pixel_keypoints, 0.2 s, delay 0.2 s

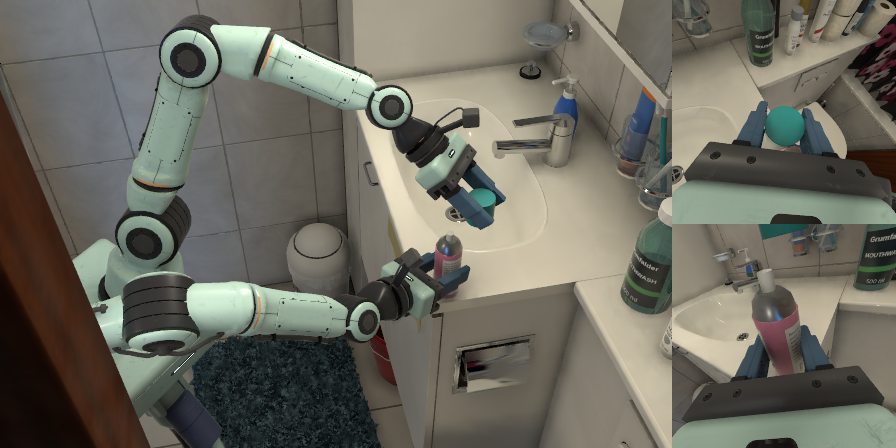R 192 71 1238, 75 -32 59, 66 50 -57, 43. L 238 -24 1151, 71 68 16, -47 63 -62, 46. Camera 1859, -4 -73 -69

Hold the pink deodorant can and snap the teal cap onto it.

R563601500600549498624575502 L569422506615518510627485504
